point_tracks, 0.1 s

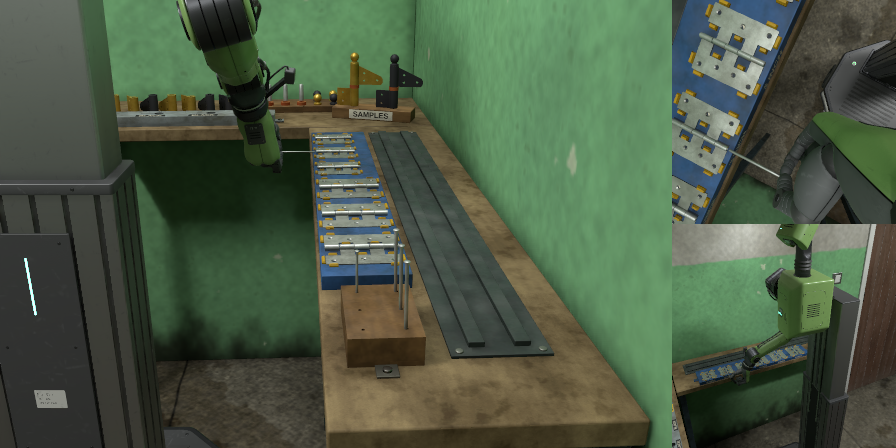R -113 -139 1391, 17 10 98, 5 99 -11, 0, tips 17 39 106, 19 51 108, 7 45 62, -11 43 55. Base. Camera 406, 0 -93 -37
0: (261.4, 139.4, 1.274)
1: (277.9, 147.8, 1.392)
2: (278.3, 157.7, 1.390)
3: (0.017, 0.039, 0.106)
4: (0.019, 0.051, 0.108)
5: (0.007, 0.045, 0.062)
6: (-0.011, 0.043, 0.055)
base: (0.000, 0.000, 0.000)

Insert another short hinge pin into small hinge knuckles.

0: (262.0, 138.0, 1.275)
1: (278.4, 147.9, 1.393)
2: (278.9, 158.0, 1.390)
3: (0.018, 0.050, 0.100)
4: (0.022, 0.039, 0.099)
